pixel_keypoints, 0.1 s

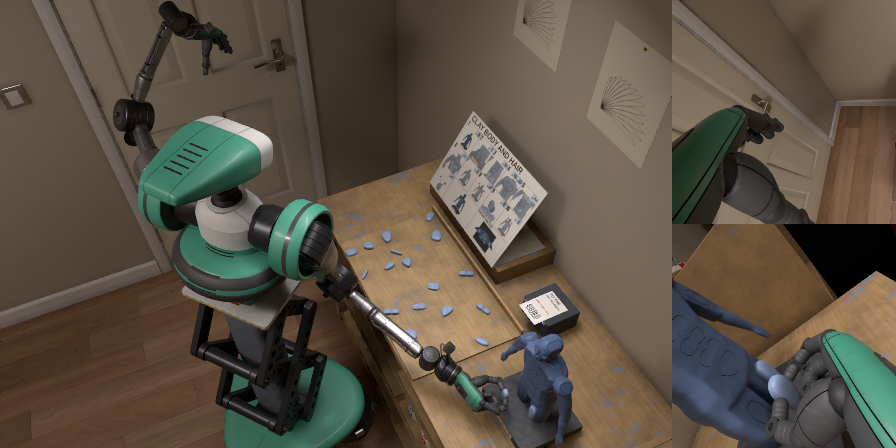R 449 447 1625, 99 6 10, 2 78 -62, 10, tips 18 29 106, 18 64 108, 7 45 63, -10 43 56, -22 42 51. L -349 -481 1828, 9 67 74, -47 68 -56, 96, tips 15 12 123, 21 -106 124, 4 -106 125, -13 -107 122, -28 -104 102. Base. Camera 1633, -9 -67 -74

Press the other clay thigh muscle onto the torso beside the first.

R630766492669750502673760506t500505497i501494497m500500500r500500501l500500500 L371200500 B500500500
